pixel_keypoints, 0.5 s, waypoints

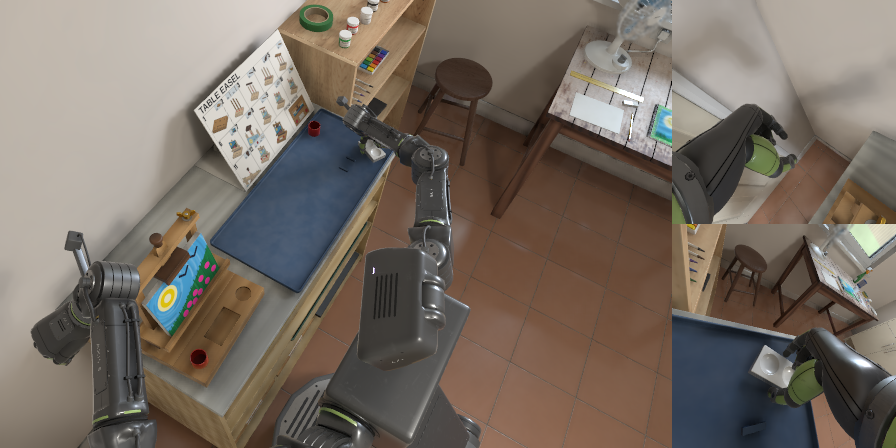R 119 -255 1663, -10 54 84, 83 -42 36, 36, tips 15 12 124, 14 83 126, 7 44 74, -10 40 66, -21 39 60. L -469 197 889, -22 37 90, 81 -45 38, 15, tips 15 -26 125, 15 -68 126, 6 -44 74, -10 -41 66, -21 -39 60. Base. Camera 1276, 10 -53 -84

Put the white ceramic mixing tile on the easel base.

R541345500529387502541380499t500505500i500495500m500500500r500500499l500500500 L215645500244658498227672501t500500500i500500500m500500500r500500500l500500500 B500500500
